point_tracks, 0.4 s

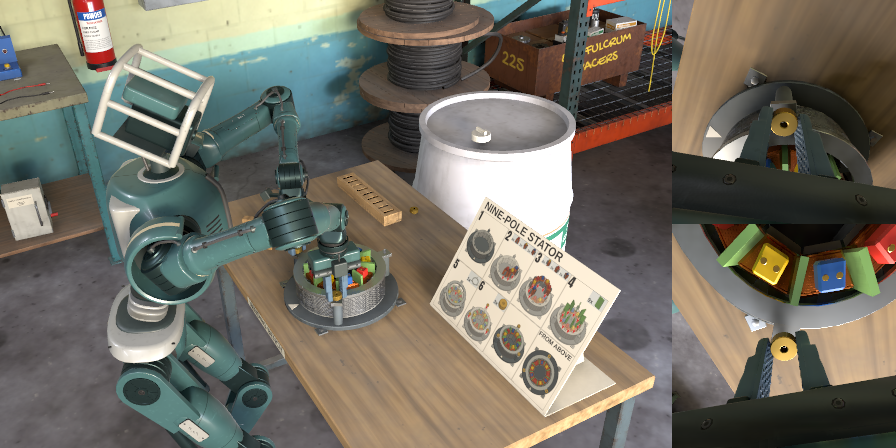R 1 161 1688, 5 85 53, 93 -23 28, 24. L -101 60 1861, 5 84 53, 74 -39 54, 24. Base. Camera 1130, -5 -85 -53
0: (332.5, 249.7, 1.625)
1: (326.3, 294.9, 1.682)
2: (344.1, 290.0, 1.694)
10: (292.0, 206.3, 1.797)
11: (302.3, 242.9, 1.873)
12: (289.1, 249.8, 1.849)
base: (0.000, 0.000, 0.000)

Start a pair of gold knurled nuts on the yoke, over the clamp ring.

0: (331.7, 250.2, 1.627)
1: (330.0, 293.9, 1.687)
2: (338.1, 292.1, 1.692)
10: (291.8, 206.9, 1.796)
11: (298.9, 245.4, 1.865)
12: (292.4, 248.5, 1.855)
